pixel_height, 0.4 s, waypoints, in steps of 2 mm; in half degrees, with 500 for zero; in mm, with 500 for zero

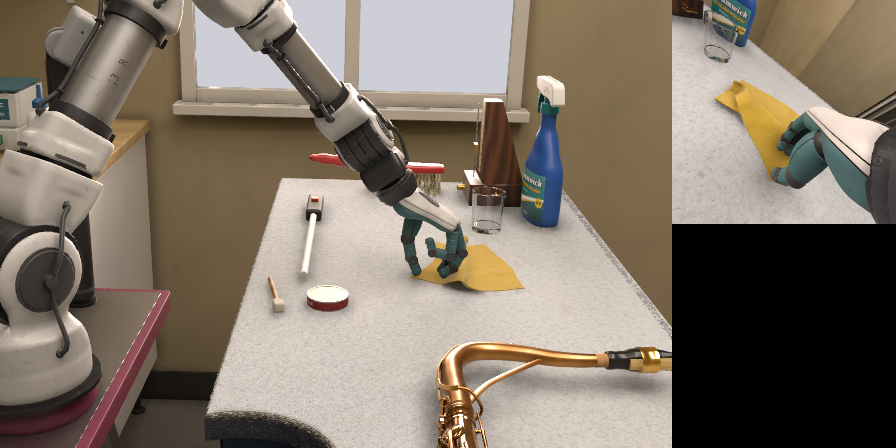R 157 498 1258, 0 100 0, 100 0 6, 26, tips 15 26 124, 23 67 125, 6 67 125, -10 40 66. Camera 1416, 1 32 95, 100 -2 0

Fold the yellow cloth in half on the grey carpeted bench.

R429270456500500500501t499501500i501500500m499501500r500500500
